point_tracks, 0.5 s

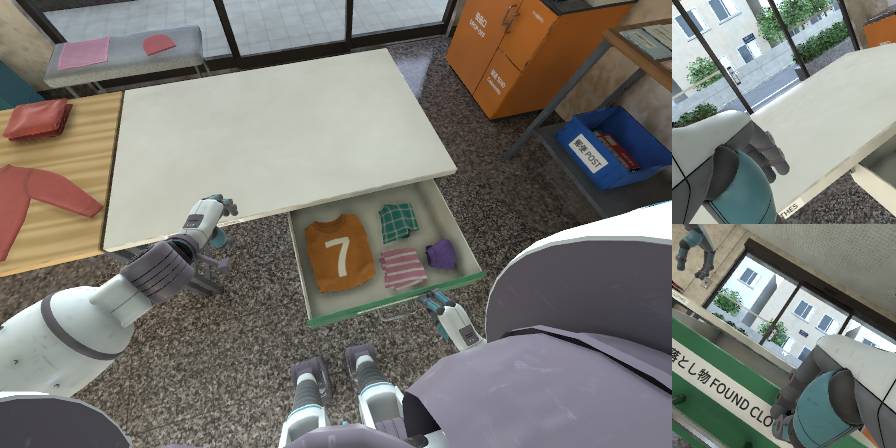R 260 223 742, -28 -23 93, -31 -90 -31, 0, tips 21 49 153, 31 65 155, 6 58 151. L -282 5 689, 6 17 98, 7 98 -17, 56, tips 21 -20 153, 30 -96 155, 6 -97 154. Base. Head -15 64. Camera 1512, 0 -44 -90
0: (455.8, 325.8, 0.631)
1: (426.5, 303.6, 0.745)
2: (425.0, 298.0, 0.739)
3: (0.021, 0.049, 0.153)
4: (0.031, 0.065, 0.155)
5: (0.006, 0.058, 0.151)
10: (204.0, 216.2, 0.571)
11: (229.0, 239.2, 0.683)
12: (229.1, 211.0, 0.696)
13: (0.021, -0.020, 0.153)
14: (0.030, -0.096, 0.155)
15: (0.006, -0.097, 0.154)
base: (0.000, 0.000, 0.000)
head: (-0.263, 1.116)

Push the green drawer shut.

0: (451.6, 316.4, 0.643)
1: (423.4, 295.6, 0.757)
2: (422.0, 290.1, 0.751)
3: (0.021, 0.052, 0.152)
4: (0.030, 0.062, 0.154)
5: (0.006, 0.063, 0.154)
10: (204.3, 215.8, 0.572)
11: (229.2, 239.0, 0.684)
12: (229.2, 210.6, 0.697)
14: (0.030, -0.097, 0.155)
head: (-0.261, 1.114)
